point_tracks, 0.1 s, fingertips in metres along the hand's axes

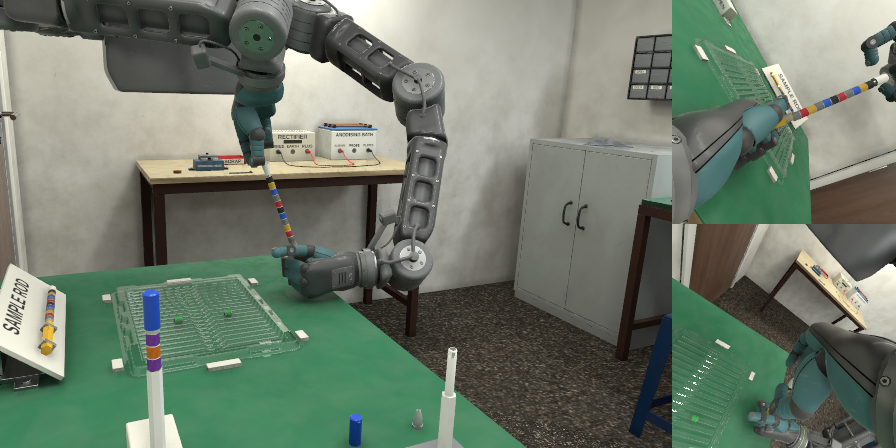R -123 -83 846, 8 97 24, -30 -20 93, 16, tips 17 25 106, 17 69 108, 6 44 74, -10 41 66. L -102 57 931, -89 -17 43, 46 -32 82, 0, tips 54 -100 78, 23 -47 56, 5 -45 53, -12 -43 47. Base. Camera 328, 3 -97 -23
0: (243.3, 85.4, 0.818)
1: (255.1, 168.8, 0.830)
2: (251.0, 166.2, 0.863)
3 thumb: (0.017, 0.025, 0.106)
4 index: (0.017, 0.069, 0.108)
5 middle: (0.006, 0.044, 0.074)
6 ring: (-0.010, 0.041, 0.066)
10: (338.0, 272.2, 0.879)
11: (276.7, 255.1, 0.939)
12: (270.0, 259.6, 0.923)
13 thumb: (0.054, -0.100, 0.078)
14 index: (0.023, -0.047, 0.056)
15 middle: (0.005, -0.045, 0.053)
16 ring: (-0.012, -0.043, 0.047)
base: (0.000, 0.000, 0.000)

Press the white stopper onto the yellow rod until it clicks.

0: (248.2, 93.2, 0.816)
1: (252.3, 177.3, 0.827)
2: (248.2, 173.9, 0.860)
4 index: (0.016, 0.069, 0.108)
6 ring: (-0.010, 0.040, 0.065)
10: (337.9, 272.1, 0.879)
11: (276.6, 255.1, 0.939)
12: (269.9, 259.6, 0.923)
14 index: (0.023, -0.049, 0.055)
15 middle: (0.005, -0.048, 0.052)
16 ring: (-0.012, -0.045, 0.046)
